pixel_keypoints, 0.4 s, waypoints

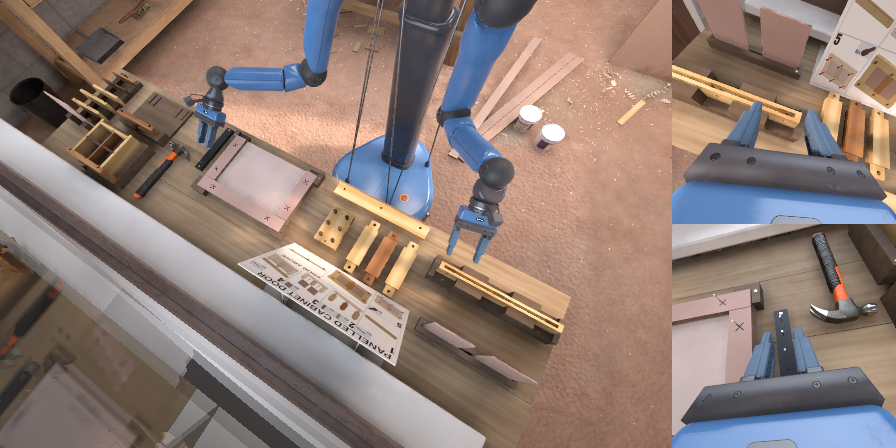R -475 -298 1102, -37 84 40, -85 -48 23, 29. L 340 79 813, -21 91 36, -94 -29 18, 60. Base. Camera 1739, -7 -35 -93

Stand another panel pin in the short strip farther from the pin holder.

R380337525377387525369380522 L642481500 B500500500
